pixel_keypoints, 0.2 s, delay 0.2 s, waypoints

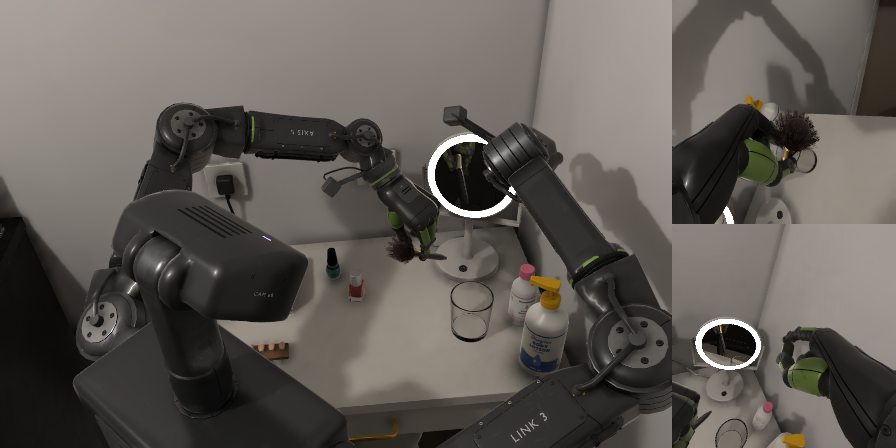R 272 -76 1069, -4 46 89, 63 -67 38, 0, tips 33 78 94, 29 110 121, 5 40 64, -10 37 58, -22 37 55. L 143 49 1203, 20 78 60, -72 -30 63, 3, tips 15 -34 124, 16 -60 125, 7 -45 63, -10 -43 56, -22 -42 51. Camera 1774, -7 -77 -63

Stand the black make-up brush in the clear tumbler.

R693361500667433500674421500t500500500i500500500m500500500r500500500l500499500 L621448479611541462620546467t502483494i503517494m500501501r500500500l501501500
